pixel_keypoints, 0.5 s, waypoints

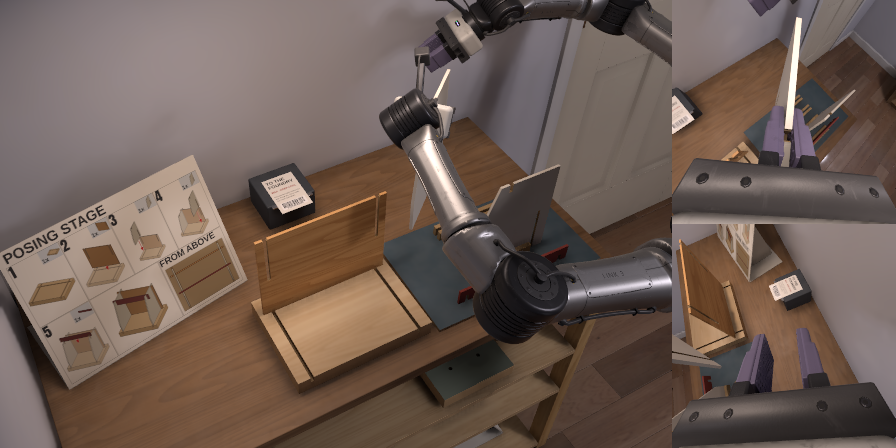R 189 -342 1566, -80 53 29, -23 -71 66, 28. L 168 -191 1344, 31 -17 94, 93 25 -26, 6. Base. Camera 1293, -1 -68 -73

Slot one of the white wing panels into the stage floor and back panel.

R640198500 L545345409544336423532337418 B500500500
